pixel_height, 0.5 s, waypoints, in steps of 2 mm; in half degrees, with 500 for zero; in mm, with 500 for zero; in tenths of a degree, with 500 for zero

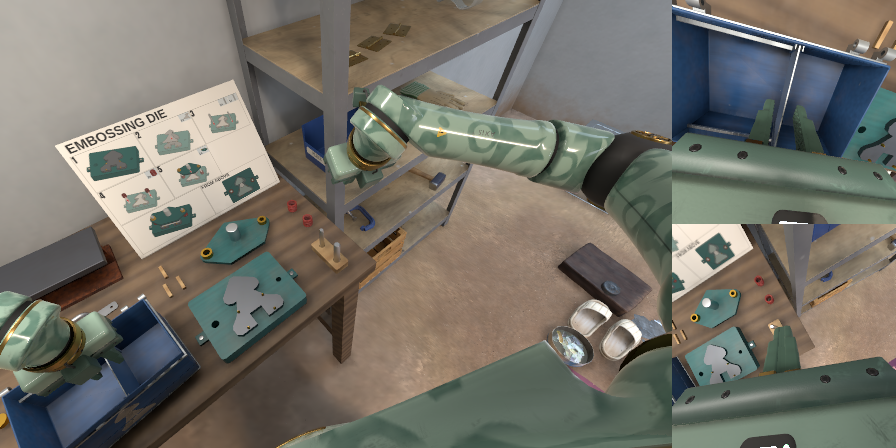R 23 413 442, -20 87 46, 92 0 40, 0. L -394 573 149, -8 99 8, 69 0 72, 26. Base. Camera 1499, 0 78 62, 100 0 0

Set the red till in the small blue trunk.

R347176543 L043352487505506505507 B500500500
